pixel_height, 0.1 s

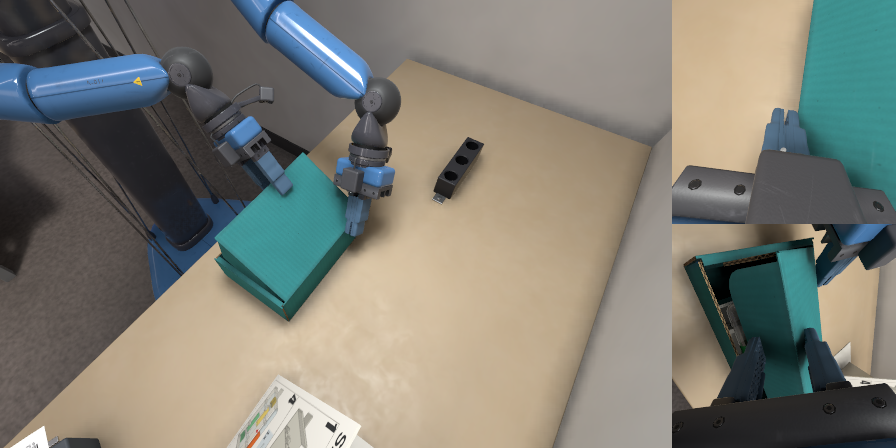R -122 479 393, 52 76 -39, 61 -65 -45, 42. L 19 540 341, -17 80 -57, -78 24 57, 3. Base. Camera 617, -2 84 54, 100 3 0

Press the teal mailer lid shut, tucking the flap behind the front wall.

R276189128491499488499 L354227076500500500504 B500500500
